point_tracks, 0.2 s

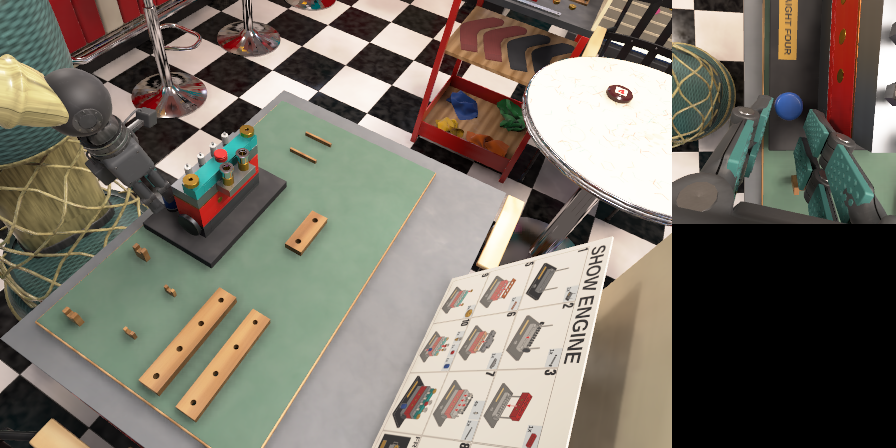R -322 -58 795, 9 44 89, 70 61 -37, 34. Base. Camera 724, 10 -59 -80
0: (118.1, 151.1, 0.687)
1: (145.1, 181.6, 0.805)
2: (161.8, 199.5, 0.785)
base: (0.000, 0.000, 0.000)

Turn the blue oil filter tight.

0: (119.1, 152.1, 0.690)
1: (145.9, 182.3, 0.807)
2: (162.5, 200.2, 0.787)
